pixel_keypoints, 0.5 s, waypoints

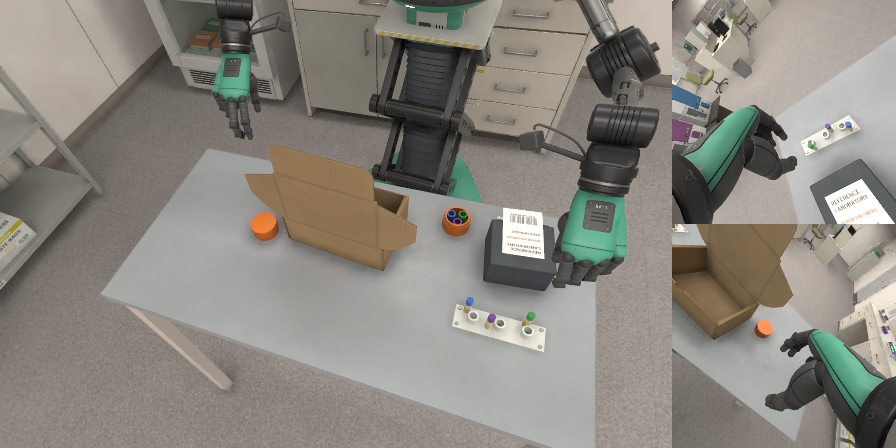R -185 -228 911, 9 59 80, -18 80 -57, 73, tips 15 2 125, 24 91 125, 6 91 125, -10 40 66, -22 39 59. L 339 68 635, 10 59 80, 29 -79 54, 17, tips 15 -24 125, 15 -69 125, 6 -44 74, -10 -40 66, -21 -39 60. Base. Camera 747, -9 -59 -80

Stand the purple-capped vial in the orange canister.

R399275499420327500408369500t500500500i500500500m500500500r500500500l501500500 L749503500719557499718584503t500500499i500500500m500500500r500500500l500500500 B481505491
